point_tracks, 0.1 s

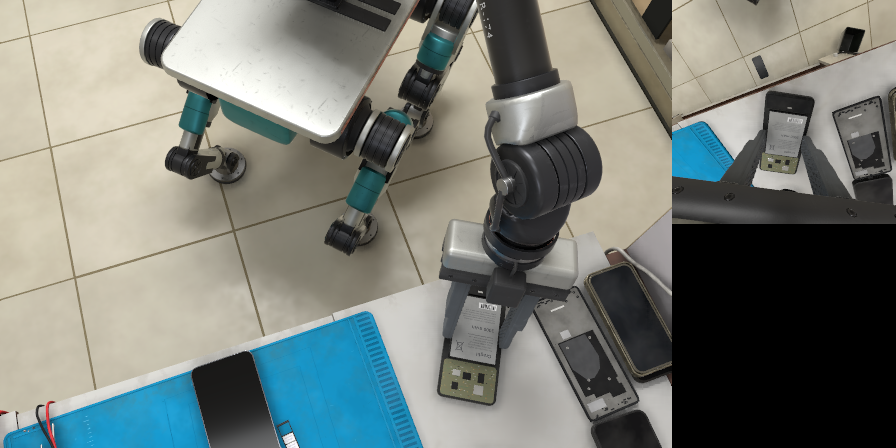R 167 124 806, -5 62 78, 98 18 -8, 55. Camera 814, 0 -39 -92
0: (501.2, 270.6, 0.712)
1: (445.0, 322.7, 0.809)
2: (508.5, 334.8, 0.803)

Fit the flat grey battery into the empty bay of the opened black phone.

0: (501.8, 270.2, 0.710)
1: (449.0, 323.0, 0.807)
2: (505.1, 333.7, 0.802)
